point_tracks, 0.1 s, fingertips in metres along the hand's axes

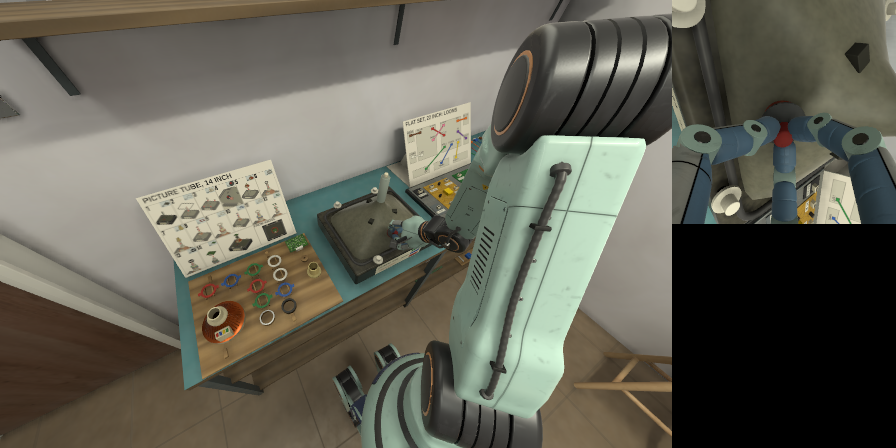R 201 28 752, -30 4 95, 14 -99 9, 8, tips 0 -12 145, 10 6 145, -10 6 145. Base. Camera 739, 0 -63 -77
0: (418.5, 231.1, 0.637)
1: (394.6, 235.6, 0.750)
2: (395.5, 227.3, 0.753)
3 thumb: (0.000, -0.012, 0.145)
4 index: (0.010, 0.006, 0.145)
5 middle: (-0.010, 0.006, 0.145)
base: (0.000, 0.000, 0.000)

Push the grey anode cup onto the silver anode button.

0: (416.0, 231.1, 0.648)
1: (392.7, 236.5, 0.760)
2: (393.9, 226.2, 0.764)
3 thumb: (0.000, 0.009, 0.132)
4 index: (-0.017, -0.009, 0.123)
5 middle: (0.017, -0.010, 0.123)
